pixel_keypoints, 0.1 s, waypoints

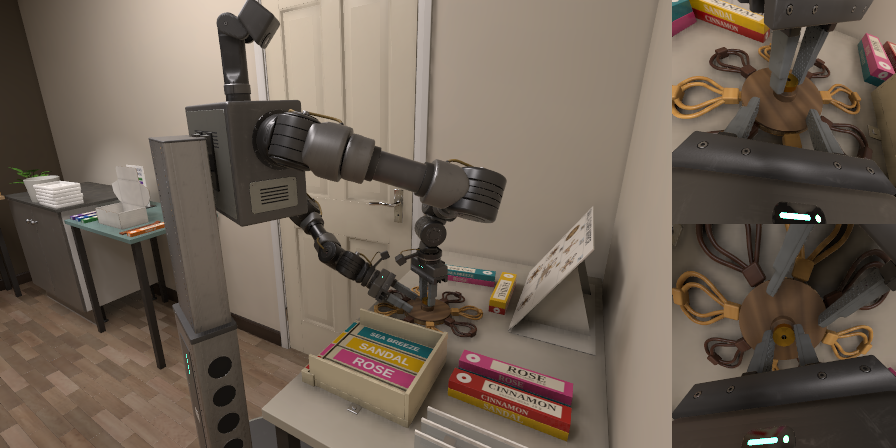R 266 217 1066, 4 95 30, -39 -26 88, 28. L 221 230 1088, 85 49 -20, -37 29 -88, 66. Base. Camera 1423, -4 -95 -30

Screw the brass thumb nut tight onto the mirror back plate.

R591554501596617496584604505 L538584502570628500576605506 B500500500
